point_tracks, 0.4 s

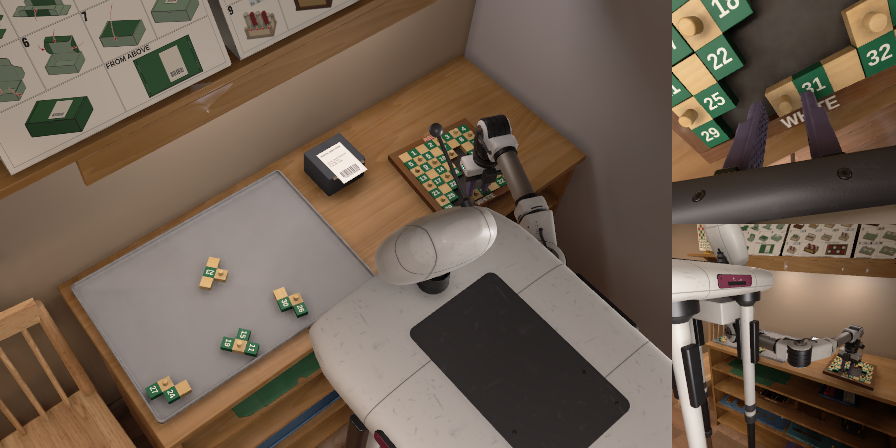R 361 -89 1962, -3 57 82, 96 -22 19, 30. Base. Camera 1593, 3 -57 -82
0: (484.7, 157.9, 1.864)
1: (466.8, 190.2, 1.957)
2: (485.0, 186.0, 1.967)
base: (0.000, 0.000, 0.000)

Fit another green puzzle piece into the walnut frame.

0: (470.4, 159.0, 1.827)
1: (453.0, 192.0, 1.920)
2: (471.4, 187.4, 1.930)
